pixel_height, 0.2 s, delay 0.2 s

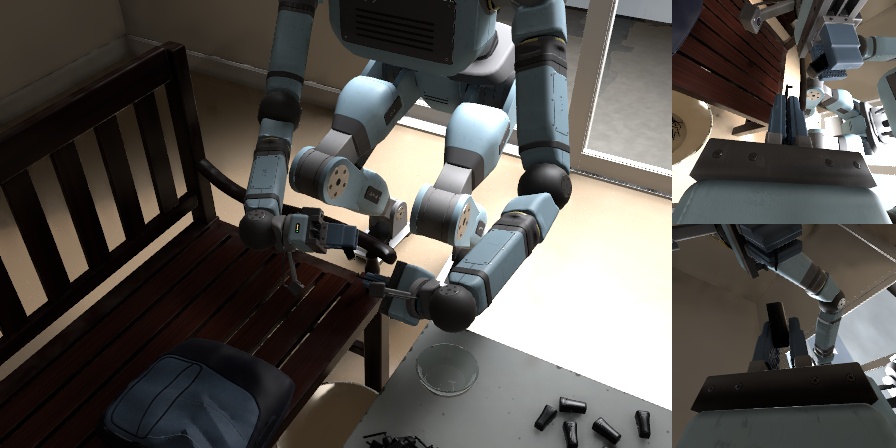R -8 824 984, 98 -3 -21, 16 78 61, 15. L 34 877 920, -69 28 66, 40 -62 67, 3. Camera 1131, -3 63 78, 100 4 0

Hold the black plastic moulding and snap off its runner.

R348237315445515532492 L382268276524470462497
